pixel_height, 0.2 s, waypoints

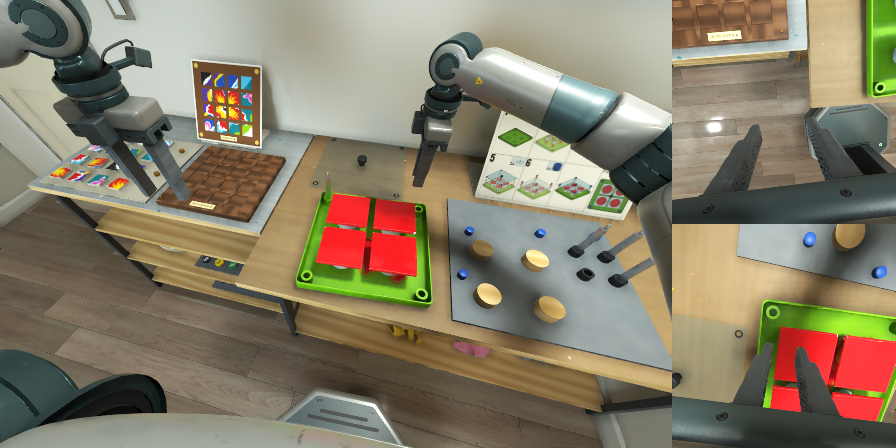R 206 418 507, 0 100 1, -18 1 -98, 30. L -318 329 358, 0 100 0, 99 0 -17, 60. Base. Camera 586, 0 77 64, 100 0 0

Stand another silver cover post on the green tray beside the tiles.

R476186168499499500499 L164189257500500500500 B500500500
